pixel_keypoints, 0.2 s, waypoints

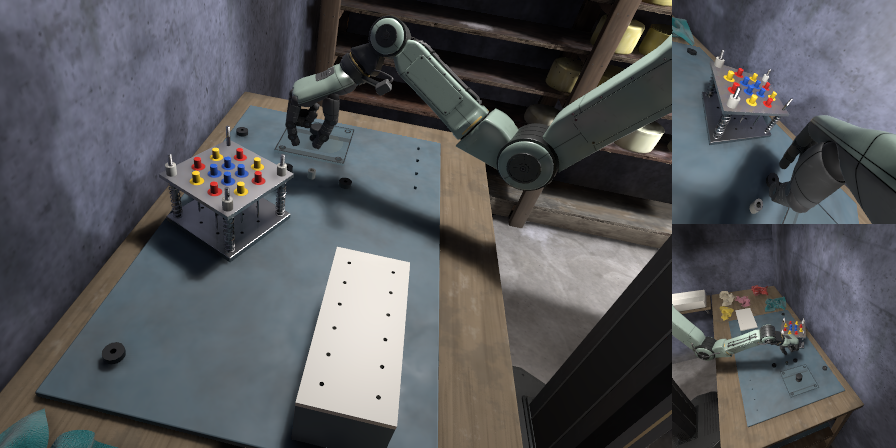R -63 -180 954, -20 75 63, -98 -11 -18, 13, tips 19 34 149, 20 78 150, 8 53 89, -13 48 80. Base. Camera 1493, 12 -75 -66

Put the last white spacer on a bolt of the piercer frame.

R487304523482381521470379522t500500500i500500500m500500500r500500500
